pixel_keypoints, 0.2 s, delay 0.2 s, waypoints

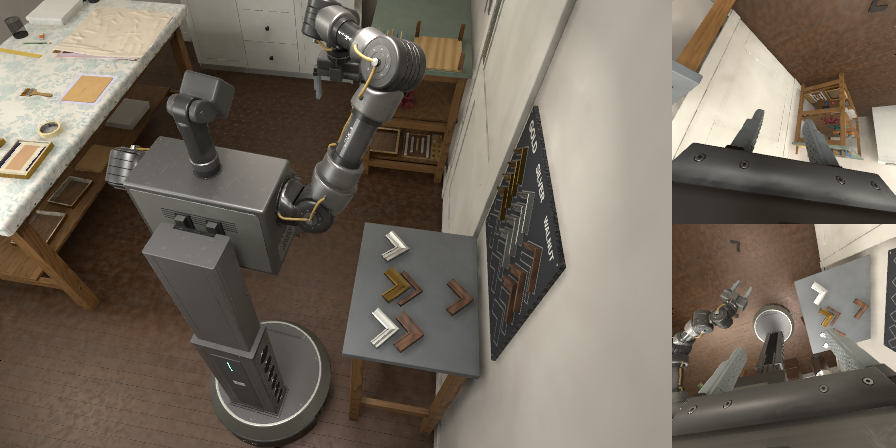R 11 -348 1189, 1 62 79, 96 20 -17, 110. L -134 -152 1690, 60 13 79, -55 -66 52, 54. Base. Camera 2198, -1 -62 -79

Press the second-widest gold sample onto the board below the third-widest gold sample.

R503250500 L444431500460432500470449500 B503500502
